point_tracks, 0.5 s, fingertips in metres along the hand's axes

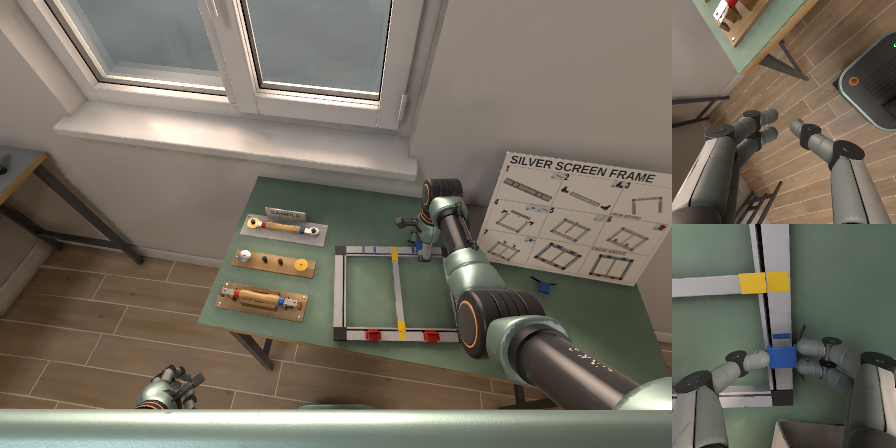R 232 66 892, 0 56 83, 1 -83 56, 26, tips 0 -23 129, 12 21 130, -12 20 130. L -297 322 626, -12 18 98, 61 79 -7, 12, tips 0 15 146, 12 -14 146, -12 -14 146. Base. Head 0 56. Camera 801, 0 -56 -83
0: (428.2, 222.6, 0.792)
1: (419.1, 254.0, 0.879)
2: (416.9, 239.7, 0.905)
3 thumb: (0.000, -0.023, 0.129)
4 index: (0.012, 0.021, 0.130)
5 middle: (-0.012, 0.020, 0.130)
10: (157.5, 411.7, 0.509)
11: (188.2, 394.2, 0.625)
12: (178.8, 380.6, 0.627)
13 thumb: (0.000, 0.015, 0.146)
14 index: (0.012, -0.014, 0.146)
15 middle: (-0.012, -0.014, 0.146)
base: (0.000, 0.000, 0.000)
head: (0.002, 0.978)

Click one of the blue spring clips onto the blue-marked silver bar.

0: (427.8, 224.2, 0.797)
1: (418.4, 252.8, 0.888)
2: (416.9, 243.1, 0.905)
3 thumb: (0.000, -0.018, 0.126)
4 index: (0.012, 0.015, 0.128)
5 middle: (-0.012, 0.016, 0.128)
10: (157.3, 412.2, 0.509)
11: (188.1, 394.5, 0.625)
12: (178.7, 380.9, 0.627)
13 thumb: (0.000, 0.014, 0.145)
